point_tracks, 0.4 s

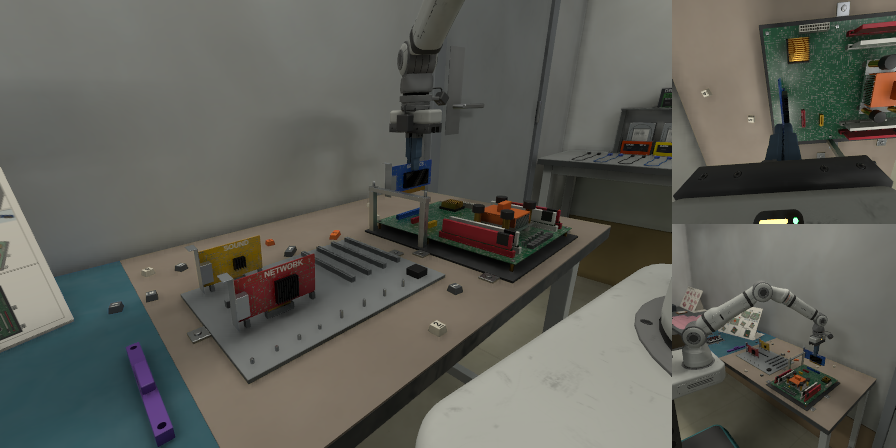R 180 -138 797, 3 95 32, 64 23 -74, 1. Base. Camera 268, -3 -95 -32
0: (414.2, 109.5, 0.758)
1: (408.6, 163.2, 0.804)
2: (415.8, 164.1, 0.789)
base: (0.000, 0.000, 0.000)

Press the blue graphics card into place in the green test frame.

0: (413.5, 126.8, 0.769)
1: (408.1, 178.8, 0.816)
2: (414.9, 179.9, 0.801)
